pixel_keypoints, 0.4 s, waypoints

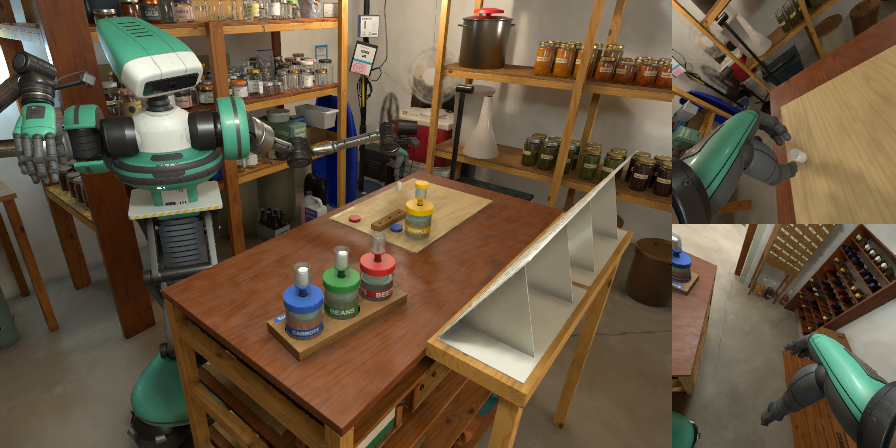R -607 -121 970, -1 89 45, 31 43 -85, 96, tips 15 -12 123, 21 106 124, 4 106 125, -13 107 122, -28 104 102. L 251 -191 1754, 2 89 46, -51 40 -76, 34, tips 15 -22 125, 24 -71 126, 6 -71 125, -10 -40 66, -21 -39 59. Base. Camera 686, 0 -89 -45

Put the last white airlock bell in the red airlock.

R206333500228404500216429500 L564391506560438509564432503t500494500i500506500m500505500r500500499l500500500 B500500500
